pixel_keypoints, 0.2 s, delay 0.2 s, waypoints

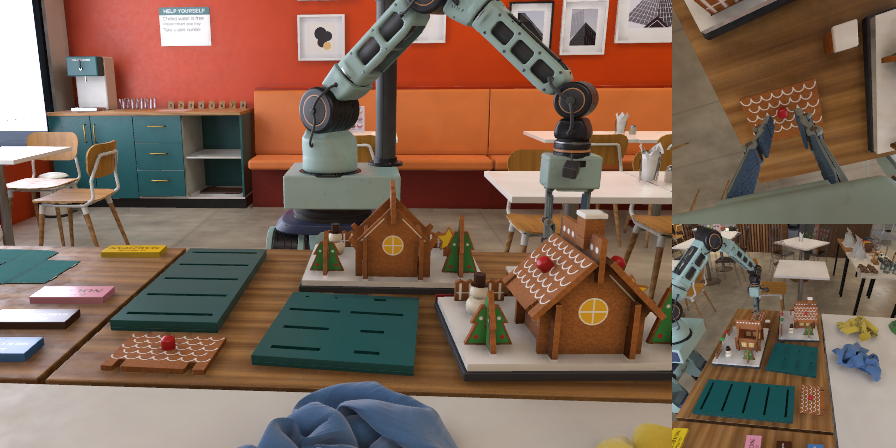R 434 49 1143, 1 97 24, -100 -1 9, 38. Base. Camera 382, -1 -97 -24

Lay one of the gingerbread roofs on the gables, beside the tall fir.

R731457500741549500710549500 B499500500
